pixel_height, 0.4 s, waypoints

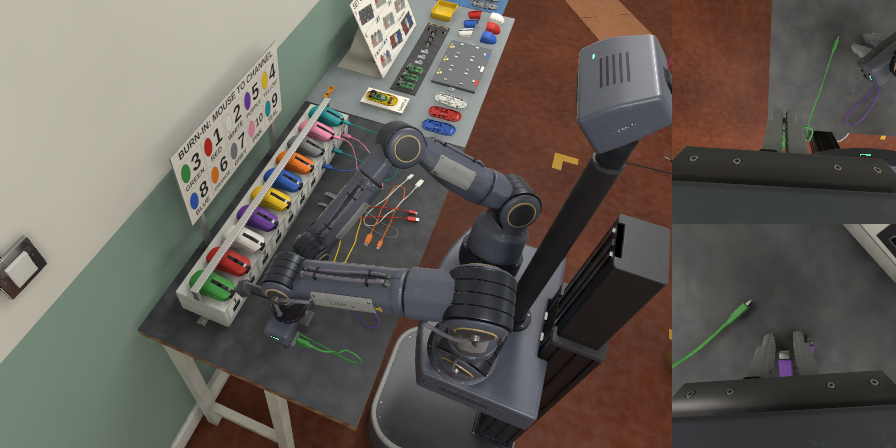R -84 1172 639, -22 97 -10, -41 1 91, 21. L -69 940 439, -1 100 0, 40 0 92, 3. Base. Camera 1187, 2 79 61, 100 -2 0

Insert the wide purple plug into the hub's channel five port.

R309298015 L291336247500500500497 B500500500
